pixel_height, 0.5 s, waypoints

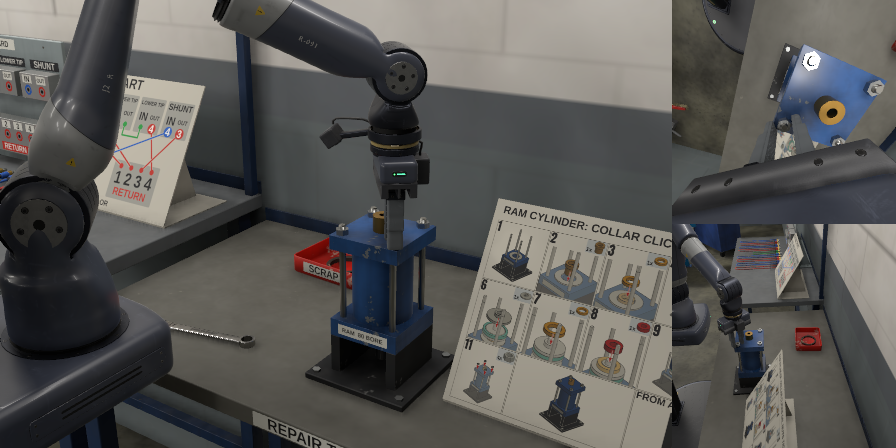R 72 420 1032, 0 100 0, -5 0 100, 24. Base. Camera 665, -1 36 93, 100 2 0

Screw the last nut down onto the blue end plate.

R392235245500377500500 B500500500
